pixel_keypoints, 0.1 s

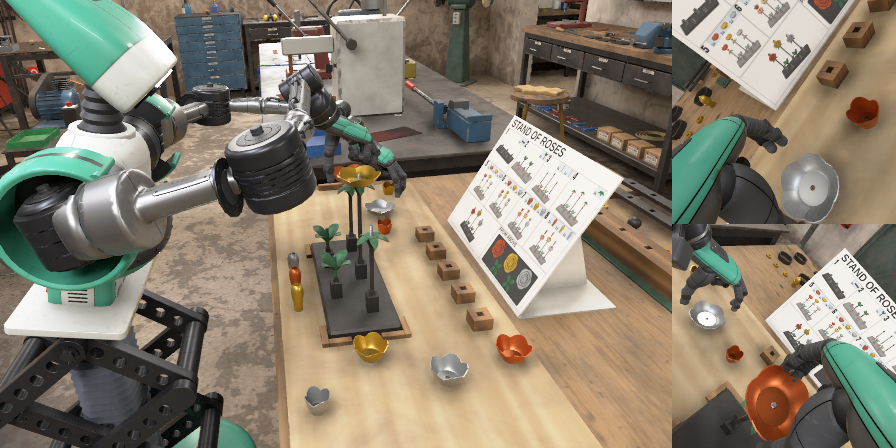R 27 -107 1087, 3 88 47, 87 -25 42, 70, tips 15 5 125, 24 91 126, 6 88 125, -10 41 59, -21 40 54. L 111 -88 1360, 4 90 44, -95 -10 30, 86, tips 15 3 124, 24 -97 125, 7 -98 125, -10 -41 66, -22 -39 60. Base. Camera 598, -4 -90 -44

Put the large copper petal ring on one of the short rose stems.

R511337500496427503527416497t499506500i500494500m501498500r500500500l500500501 L541381500521445501563450499t500501500i500500500m500500500r500500499l500500500 B500500500
